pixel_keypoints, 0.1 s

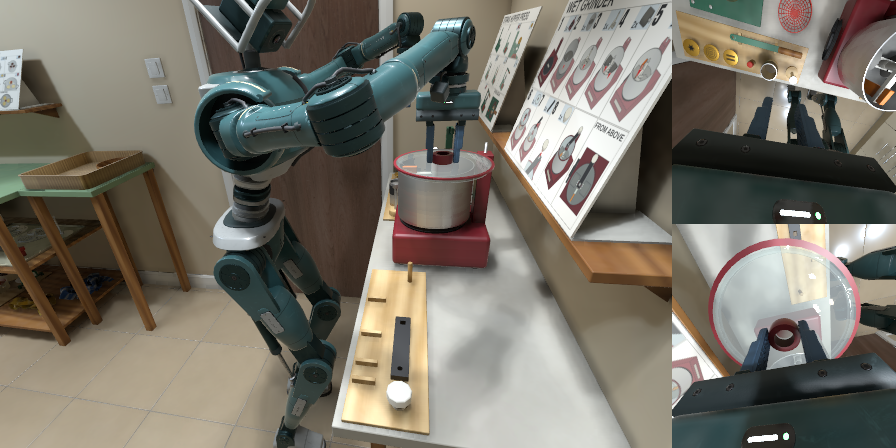R 214 -136 702, 7 89 46, -98 -4 21, 39. L 221 -377 1085, 6 88 46, -20 47 -86, 32. Base. Camera 551, -7 -89 -45

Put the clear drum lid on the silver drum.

R608287573608376574599376562 L571254500570319500570315500 B500500500
